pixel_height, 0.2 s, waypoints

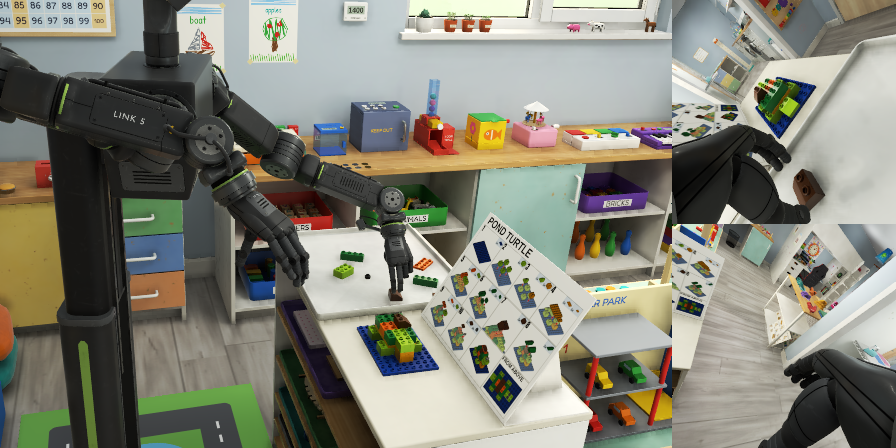R -69 489 954, -1 100 0, 94 1 -35, 81, tips 13 -10 103, 18 89 104, 3 90 105, -11 90 102, -24 88 86. L 190 861 1628, 14 99 1, -11 0 99, 46, tips 12 -10 104, 20 -69 105, 6 -68 105, -8 -34 55, -18 -33 50. Base. Camera 910, 2 40 92, 100 -5 0

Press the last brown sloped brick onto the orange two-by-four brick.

R271267421t500500500 L393289028500500500499i500500500m500500500r500500500l500500500 B500500500
